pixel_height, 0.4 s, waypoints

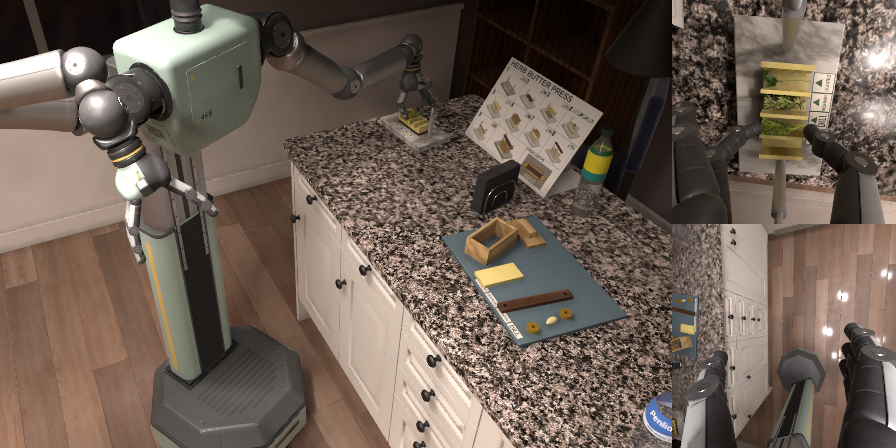R -281 736 879, 39 90 -18, -83 26 -49, 126, tips 0 -75 145, 23 74 147, 0 74 147, -23 74 147. L 283 1111 1982, 10 98 -15, -85 1 -52, 46, tips 0 31 145, 23 -95 135, 0 -32 146, -23 -95 135. Base. Camera 1187, 1 63 77, 100 -1 0

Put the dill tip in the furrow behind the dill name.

R173229451i500500500 L412115062500500500485t500498500i500500500m500502500r500500500
